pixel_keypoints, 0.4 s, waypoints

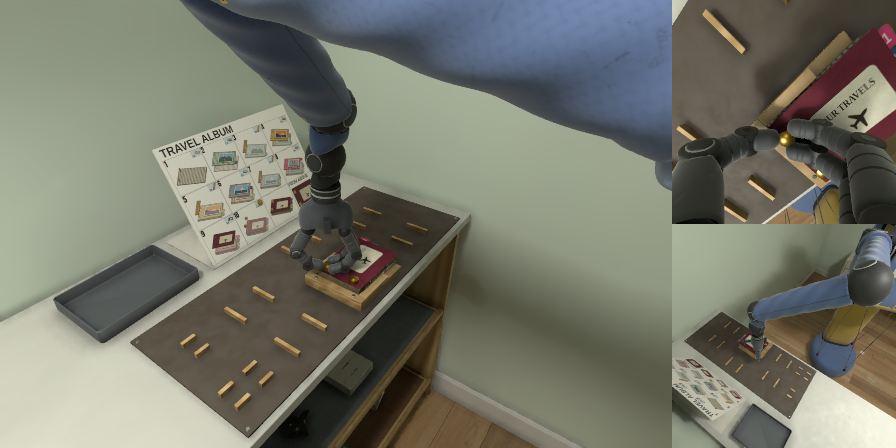R -21 97 956, 0 84 53, 100 -4 7, 7, tips 0 -16 158, 15 13 160, -15 13 159. Base. Camera 633, 0 -85 -53

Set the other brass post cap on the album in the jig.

R489494504486561511493566497t500503499i500497499m500497499 B500500500
